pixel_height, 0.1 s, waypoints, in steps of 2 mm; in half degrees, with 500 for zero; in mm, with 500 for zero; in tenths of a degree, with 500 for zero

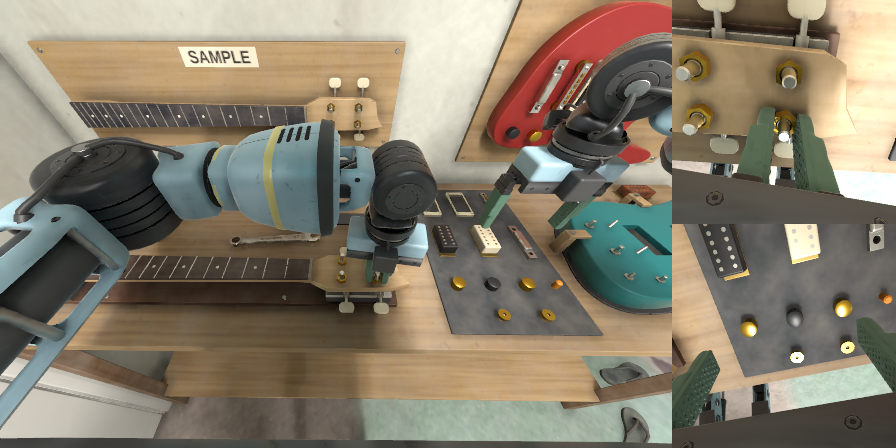R 311 280 278, 0 100 0, 100 0 -1, 110. L 74 372 228, 0 100 0, 99 0 -16, 16. Base. Camera 1296, 0 72 69, 100 0 0

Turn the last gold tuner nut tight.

R520219508499500500499 L376274462500581500484 B499500500
